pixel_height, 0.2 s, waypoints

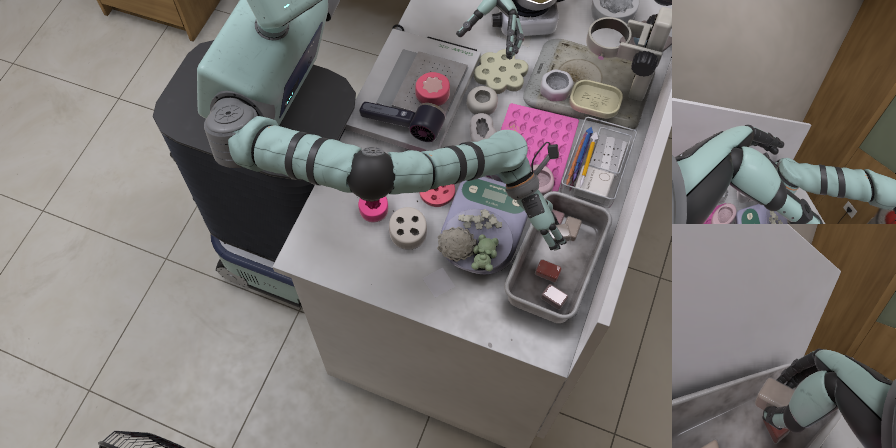R 297 1427 715, 49 87 -6, 7 -11 -99, 27, tips 12 20 104, 18 59 105, 4 60 105. L 160 1151 978, -49 37 -79, -85 -2 52, 81, tips 13 10 103, 18 -89 104, 3 -89 105. Camera 1547, -9 88 47, 99 10 0

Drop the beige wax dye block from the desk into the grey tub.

R571234113501497499485t502516496i499489497m500495499 L485041395500500500500
